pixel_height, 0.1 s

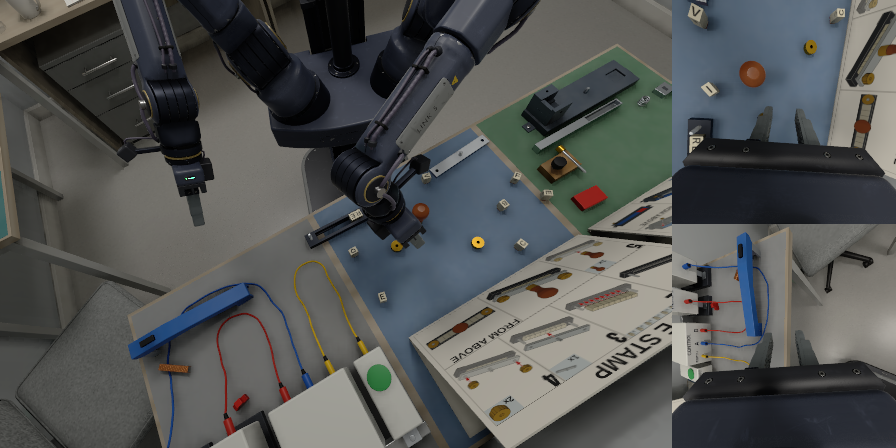R -355 576 276, -14 81 -57, -52 43 74, 32. L 78 620 229, 41 91 -8, 48 -29 -83, 32. Camera 705, -11 92 38, 99 12 0

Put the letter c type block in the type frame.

R196214130 L443240085508493503500
